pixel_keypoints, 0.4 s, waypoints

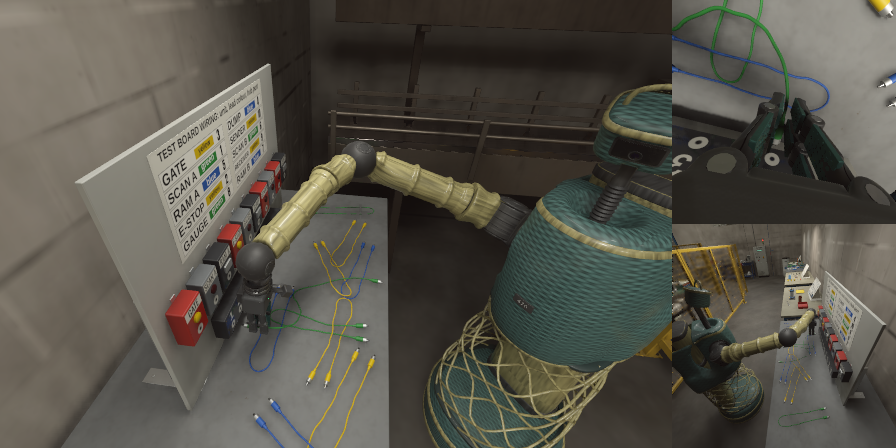R -205 270 882, -9 80 59, -12 58 -81, 12. Base. Camera 831, 2 -81 -58

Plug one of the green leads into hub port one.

R418601493420641489419651499 B500500500
